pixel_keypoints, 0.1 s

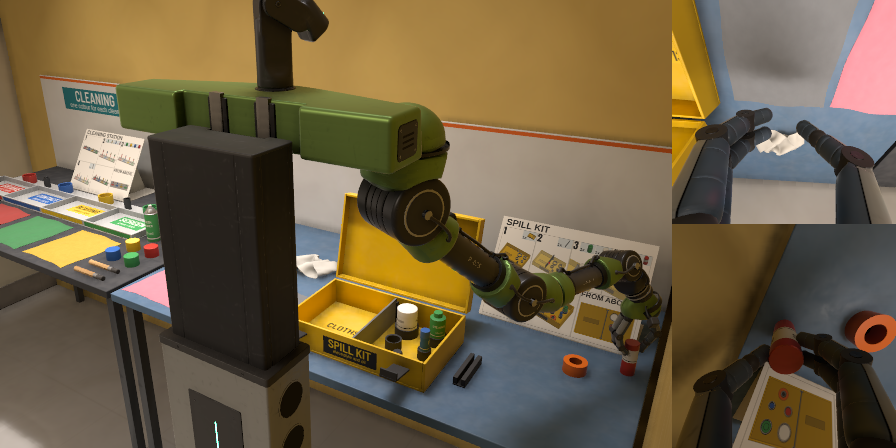R 733 303 1467, 1 93 37, -100 1 0, 26, tips 0 -22 145, 12 21 147, -12 22 146. L -227 35 1769, 10 85 51, -84 -20 50, 26, tips 0 22 146, 12 -21 147, -12 -21 147. Base. Camera 1736, -1 -93 -38

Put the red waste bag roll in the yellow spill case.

R802614498799678498787678498t500509497i500491497m500494498 L416464500416514501430518499t500500500i500500500m500500500 B500500500
